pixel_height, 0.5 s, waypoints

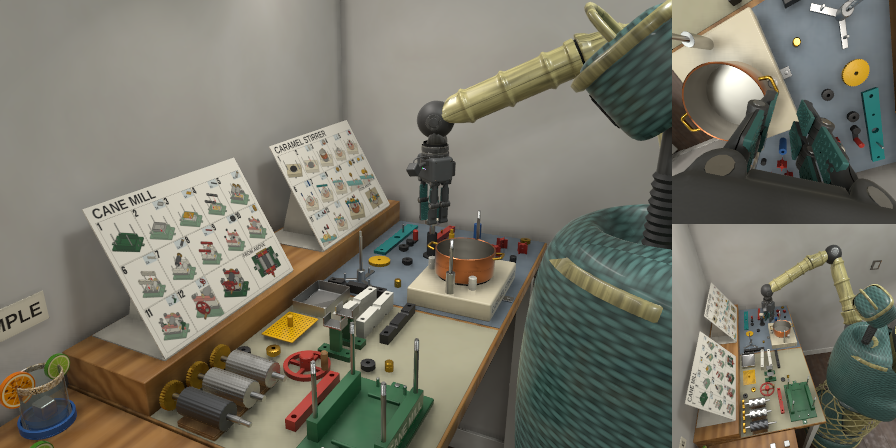R 227 456 1310, 1 100 -1, -35 1 94, 28. Base. Camera 632, -1 34 94, 100 3 0

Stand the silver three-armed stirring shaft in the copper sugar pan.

R391212179500458501500
